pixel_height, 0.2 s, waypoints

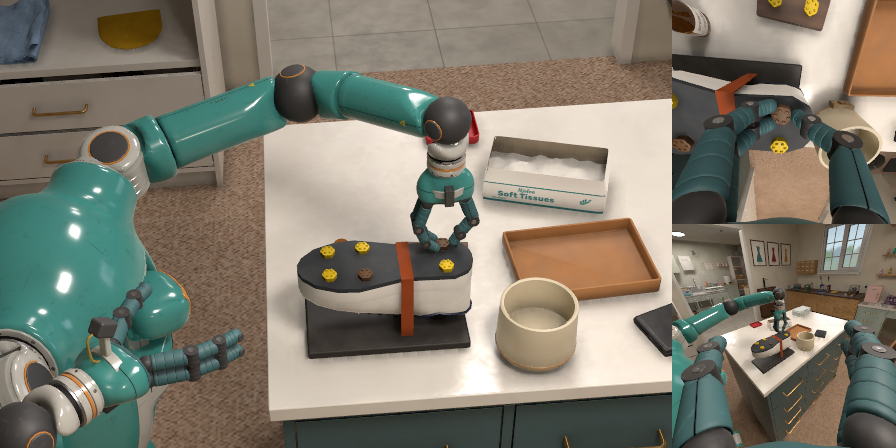R -212 914 918, 64 7 77, 77 -1 -64, 126, tips 0 -75 146, 12 74 147, -12 74 147. L 127 1203 1375, 0 100 0, 100 0 8, 15, tips 0 16 146, 12 -16 146, -12 -16 146. Base. Camera 1364, -3 65 76, 100 4 0

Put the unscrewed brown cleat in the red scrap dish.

R184318450 L443237162500442500486t500490496i500507498m500508498 B500500500
